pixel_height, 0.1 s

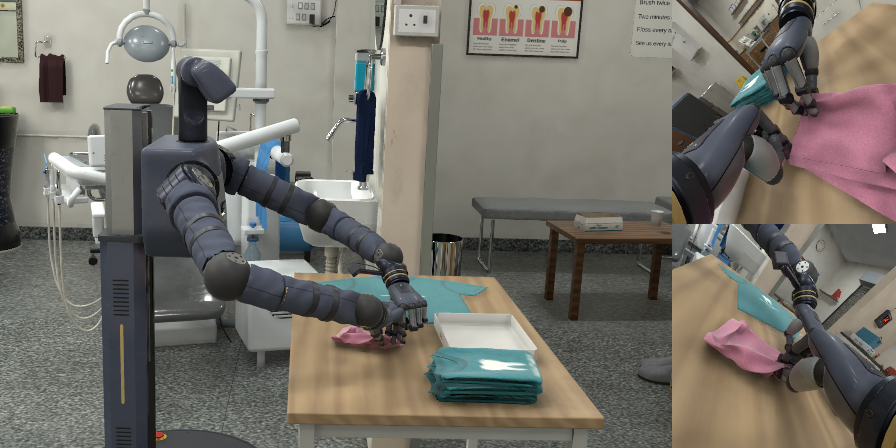R 129 676 1910, 16 88 44, 30 -47 83, 0, tips 16 43 123, 23 54 127, 4 53 126, -13 47 122, -27 49 110. L 185 693 1959, 8 97 -24, -32 26 91, 0, tips 21 -43 80, 18 -45 123, 6 -44 74, -10 -40 66, -23 -39 60. Base. Camera 705, 1 21 98, 100 -3 0

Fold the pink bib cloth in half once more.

R381338029t504531483i496478490m501489494r500500500l500501500 L403338012t500499500i499498501m500500500r500500500l500500501
